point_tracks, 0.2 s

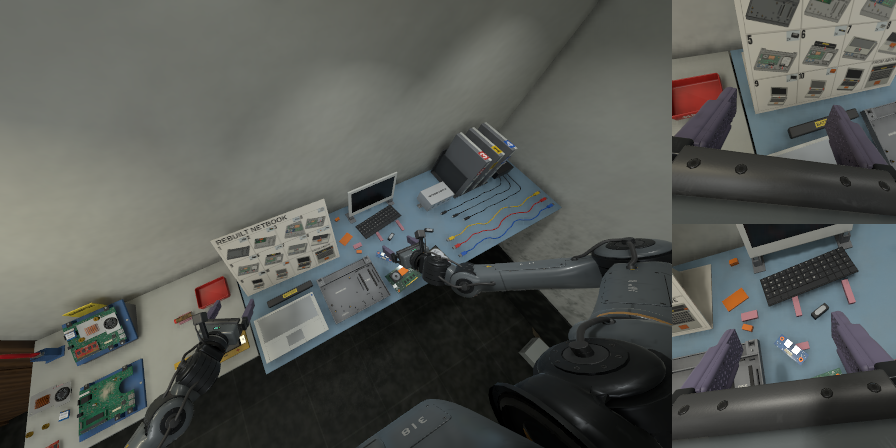R 231 78 838, -28 -27 92, 92 -34 18, 94. L -315 253 696, -3 -40 92, 100 -3 2, 94. Base. Camera 967, 0 -46 -89
0: (416.3, 257.1, 0.728)
1: (383.2, 249.4, 0.828)
2: (409.7, 238.4, 0.849)
10: (215.9, 338.2, 0.586)
11: (252.1, 303.8, 0.697)
12: (215.1, 305.2, 0.695)
base: (0.000, 0.000, 0.000)

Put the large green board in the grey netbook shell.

0: (423.0, 267.8, 0.744)
1: (389.2, 263.0, 0.843)
2: (413.6, 249.4, 0.867)
10: (216.0, 338.1, 0.586)
11: (252.1, 303.8, 0.697)
12: (215.2, 305.2, 0.695)
